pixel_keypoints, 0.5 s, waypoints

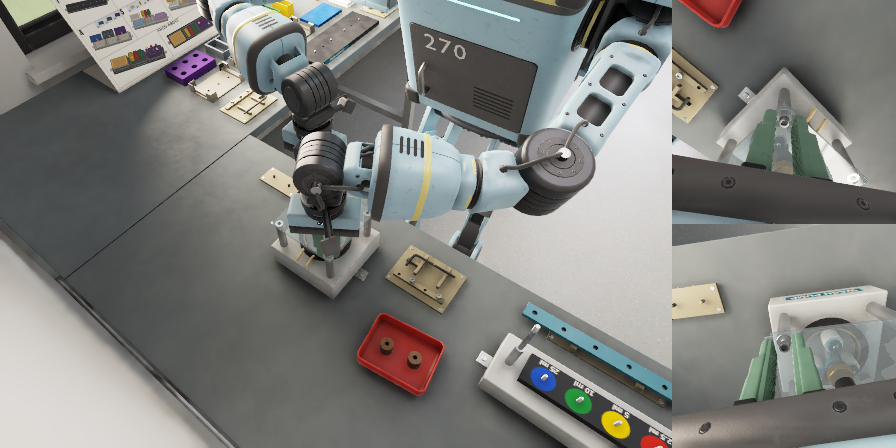R -35 -90 871, 4 60 80, 85 41 -34, 16. L -13 44 770, 4 60 80, -99 -6 9, 16. Base. Camera 781, -3 -60 -80

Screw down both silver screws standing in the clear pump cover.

R477362500477433491486429510 L488472500488542492496530508 B500500500
